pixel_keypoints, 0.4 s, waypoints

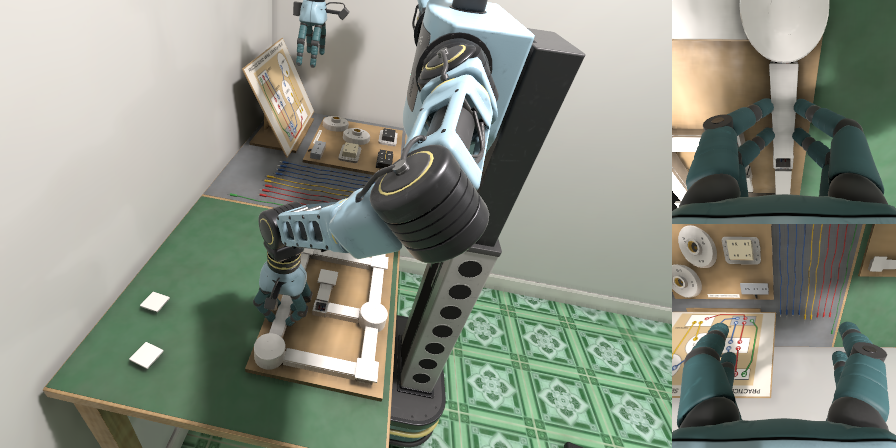R -68 -465 1062, -10 78 61, -15 60 -79, 112, tips 19 -66 131, 19 66 131, -19 66 131, -19 -66 131. L -106 175 773, -10 78 61, -98 -18 7, 18, tips 19 17 130, 19 -18 130, -19 -18 130, -19 17 130. Base. Camera 658, 10 -78 -62

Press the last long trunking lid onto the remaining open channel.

R477174500479238500469256500 L447570510440630508452634510t500481491i500535479m500535480r500467482 B500500500
